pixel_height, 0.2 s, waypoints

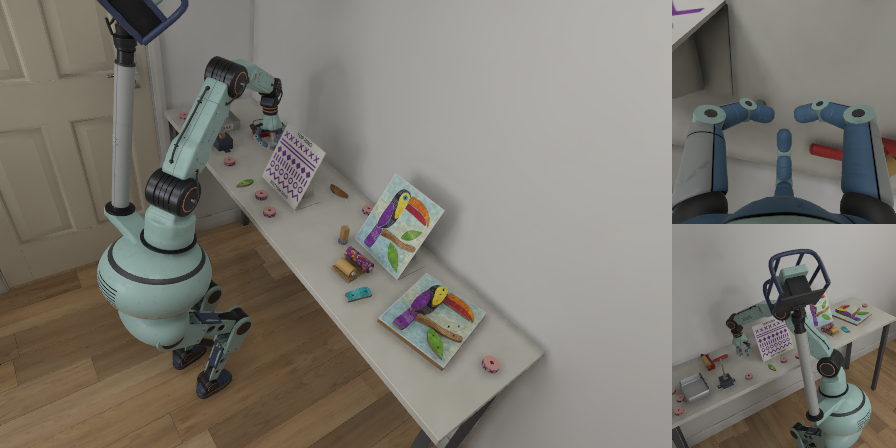R -133 916 1559, 8 100 -6, -33 8 94, 25, tips 0 -20 133, 18 10 133, -17 10 133. Base. Camera 981, 9 63 77, 99 -15 0

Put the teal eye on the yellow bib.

R279154038500500500501t500500501i500500500m500500500 B500500500
